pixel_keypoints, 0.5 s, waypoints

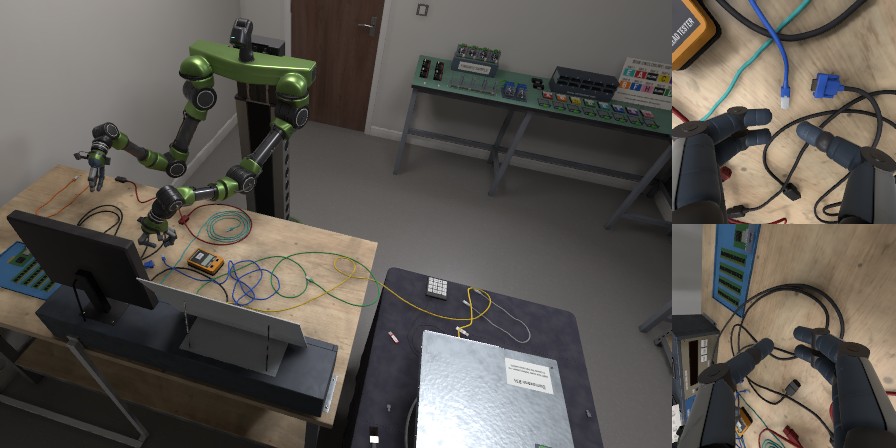R -988 -149 1589, -21 96 16, -26 -21 94, 22, tips 0 -20 145, 12 19 146, -12 19 147. L -685 86 1516, -13 71 69, -88 23 -41, 24, tips 0 21 130, 12 -20 130, -12 -20 130. Base. Camera 2107, 8 -70 -70

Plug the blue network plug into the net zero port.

R262401500t500500500i500500500m500500500 L321512514319545512334540515t500500500i500500500m500500500 B500500500
